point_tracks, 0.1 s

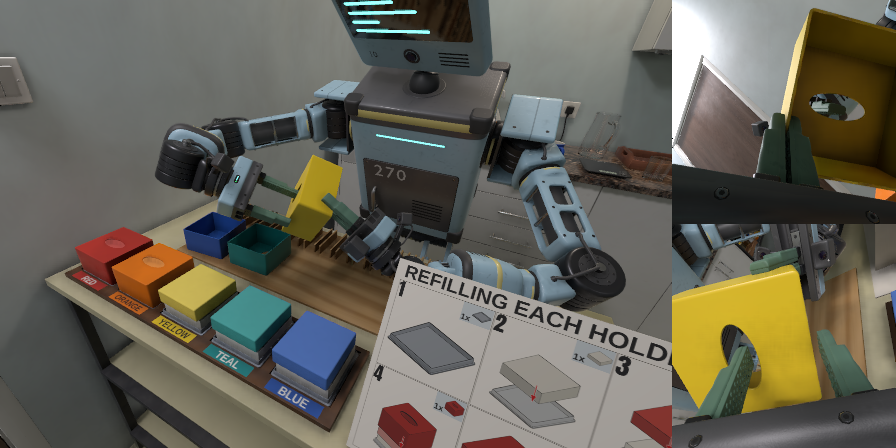R -93 -34 624, 90 35 24, -18 83 -53, 58. L -14 -41 593, -74 -67 0, -39 43 81, 1. Base. Camera 1339, 5 -87 -49
0: (227.3, 182.4, 0.595)
1: (292.4, 190.5, 0.645)
2: (282.2, 222.2, 0.604)
10: (375.0, 244.2, 0.592)
11: (325.2, 203.9, 0.601)
12: (329.4, 198.3, 0.584)
base: (0.000, 0.000, 0.000)

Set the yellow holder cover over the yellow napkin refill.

0: (227.9, 182.8, 0.596)
1: (292.0, 193.8, 0.642)
2: (283.7, 219.3, 0.608)
10: (374.9, 244.2, 0.592)
11: (325.2, 203.7, 0.601)
12: (329.3, 198.4, 0.584)
